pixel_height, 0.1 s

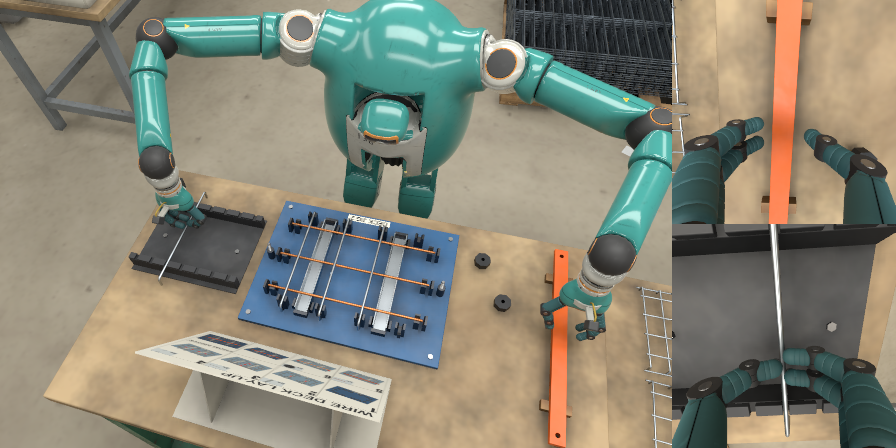R -417 1017 717, 0 100 0, -96 0 27, 0, tips 0 -10 129, 12 7 131, -12 7 130. L 443 987 413, -4 99 -15, -96 0 26, 44, tips 0 31 145, 12 -30 147, -12 -30 147. Base. Camera 1045, -3 82 57, 100 4 0

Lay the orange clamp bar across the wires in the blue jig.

R185221040500500500501t500503498i500497498m500498499 L565326058500500500501t500500500i500500500m500500500
